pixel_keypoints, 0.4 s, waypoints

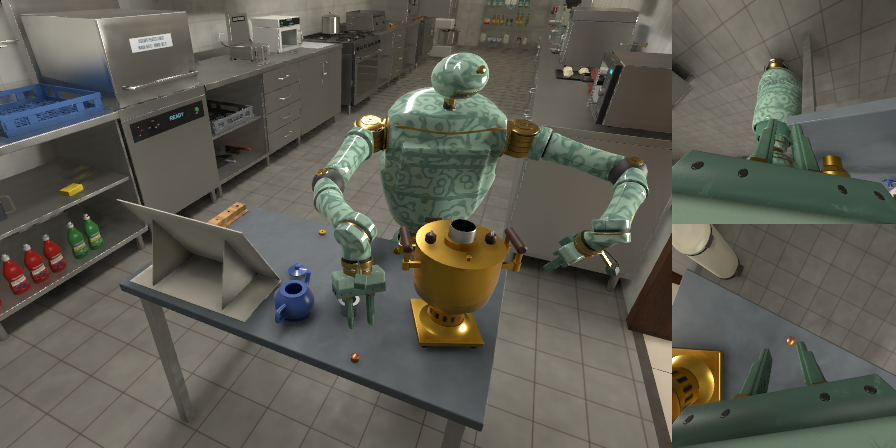R 56 219 902, 7 96 27, -97 13 -22, 35. L 626 121 1148, -24 50 83, -88 25 -41, 21. Base. Camera 788, 0 -85 -52

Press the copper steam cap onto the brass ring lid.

R517607541529673540506677545 L745533500 B500500500
